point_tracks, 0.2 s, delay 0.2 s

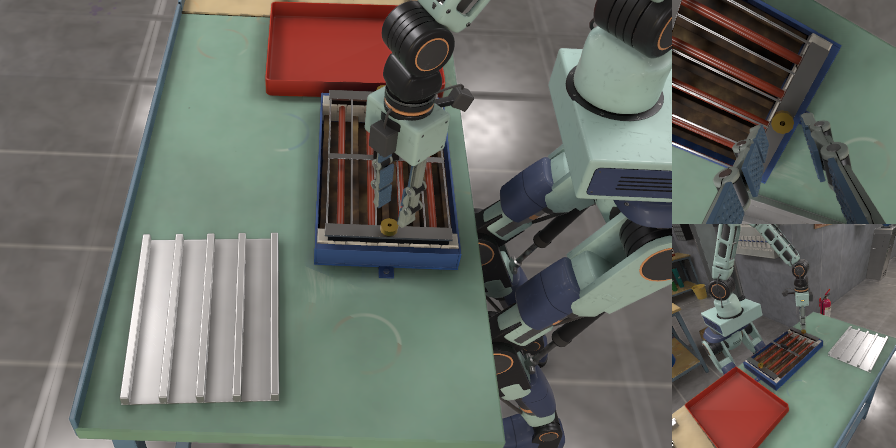R 85 -31 1134, -4 66 75, 65 58 -48, 38. Base. Camera 941, 4 -66 -75
0: (402.8, 139.3, 1.044)
1: (380.5, 190.1, 1.148)
2: (408.2, 213.0, 1.120)
base: (0.000, 0.000, 0.000)

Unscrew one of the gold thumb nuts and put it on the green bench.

0: (400.1, 148.1, 1.056)
1: (378.6, 197.3, 1.160)
2: (405.1, 220.7, 1.131)
